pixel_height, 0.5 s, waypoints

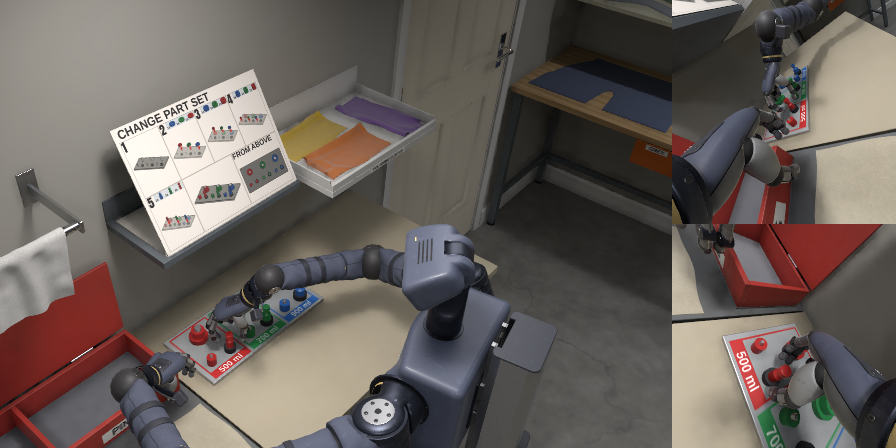R -219 1373 1262, 0 100 -2, -100 0 4, 45, tips 15 17 125, 23 77 125, 7 77 126, -10 40 66, -22 39 58. L -302 1314 1057, 9 97 24, -33 26 -91, 50, tips 15 -14 124, 23 -79 125, 6 -80 125, -10 -40 66, -21 -39 59. Base. Camera 1431, 3 62 79, 100 -4 0

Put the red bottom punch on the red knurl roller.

R238319111500505500499t500500500i500500500r500500500l501500502 L180384117500500500501t500500500i500500500r500500499l500500500 B500500500
